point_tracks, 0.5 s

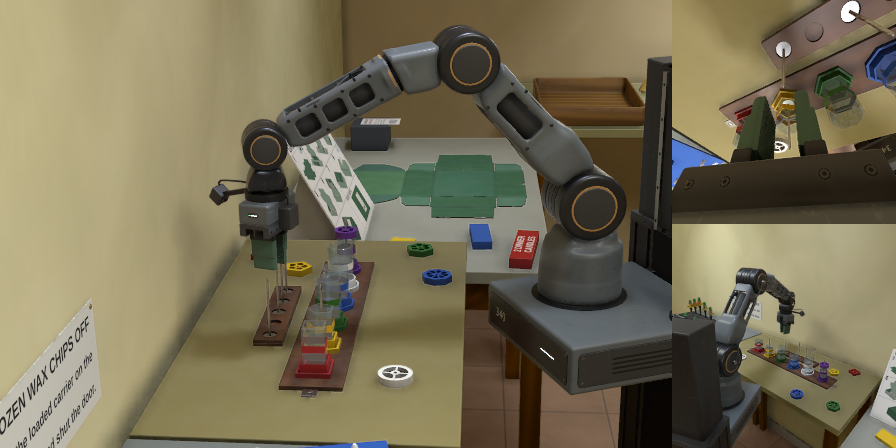R -106 55 1804, 3 95 31, 41 -29 86, 22. Base. Camera 758, -3 -95 -31
0: (265.4, 185.8, 1.767)
1: (263.2, 261.6, 1.786)
2: (275.3, 253.2, 1.822)
base: (0.000, 0.000, 0.000)

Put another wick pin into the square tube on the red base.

0: (261.8, 189.2, 1.772)
1: (259.3, 264.8, 1.791)
2: (270.8, 256.2, 1.828)
